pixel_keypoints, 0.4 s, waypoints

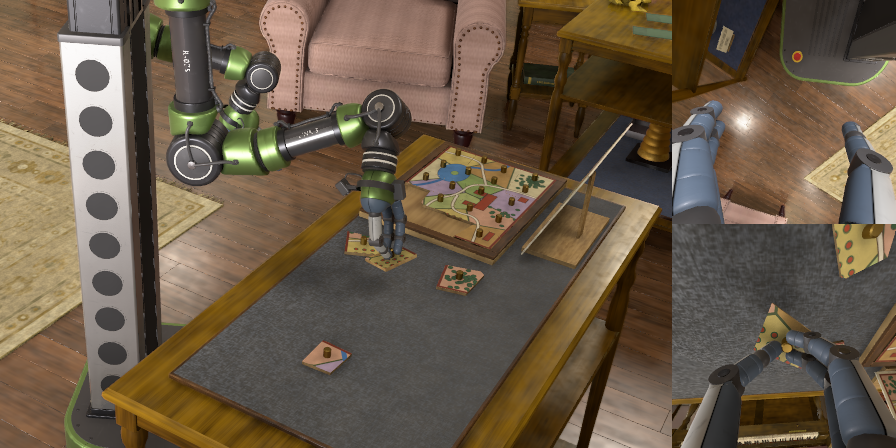R 93 42 1747, 17 88 45, 44 -47 76, 3, tips 0 -11 146, 12 11 147, -12 9 146. L -206 -136 2288, 10 85 51, -99 7 9, 126, tips 0 75 145, 12 -74 147, -12 -74 147. Base. Camera 1826, 6 -85 -52

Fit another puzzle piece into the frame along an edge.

R530427520561510515567502509t500501500i500499499m500499500 L403340500 B500500500
